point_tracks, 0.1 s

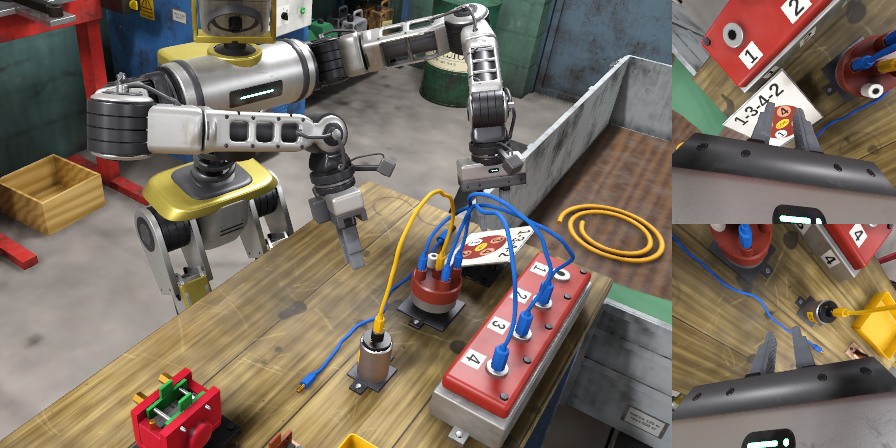R 28 55 1039, 24 92 32, 29 24 -93, 23. L 285 -4 1170, 14 91 39, -99 13 5, 27. Base. Camera 767, 7 -83 -56
0: (335.0, 187.1, 1.001)
1: (348.6, 253.2, 1.059)
2: (357.0, 261.0, 1.019)
10: (489.3, 157.8, 1.123)
11: (479.7, 222.5, 1.171)
12: (505.7, 219.1, 1.168)
base: (0.000, 0.000, 0.000)

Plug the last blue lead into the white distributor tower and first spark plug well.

0: (333.2, 198.0, 0.991)
1: (337.9, 266.2, 1.047)
2: (350.9, 274.6, 1.004)
10: (481.6, 159.1, 1.134)
11: (469.8, 219.4, 1.196)
12: (497.6, 216.8, 1.190)
